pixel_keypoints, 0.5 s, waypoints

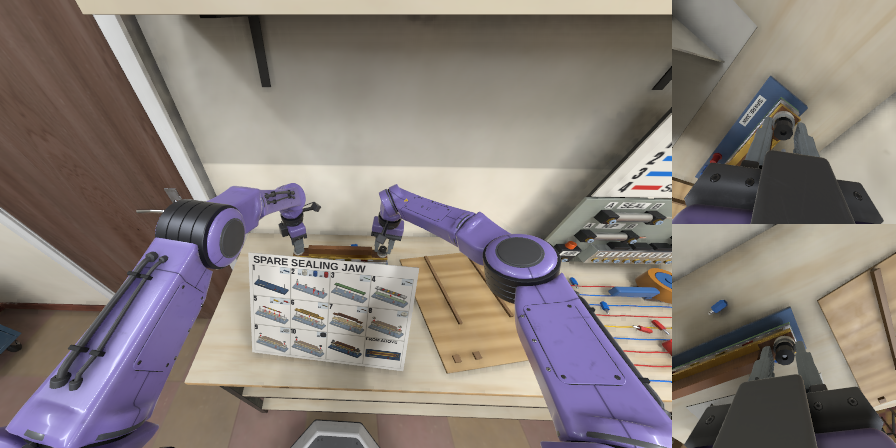R 164 84 782, 0 72 69, 97 17 -18, 33. L -135 76 789, 0 72 69, -46 -61 64, 33. Base. Camera 706, 0 -72 -69

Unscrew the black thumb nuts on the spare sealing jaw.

R551497501539528511552540490 L457494500463522503460540497 B500500500
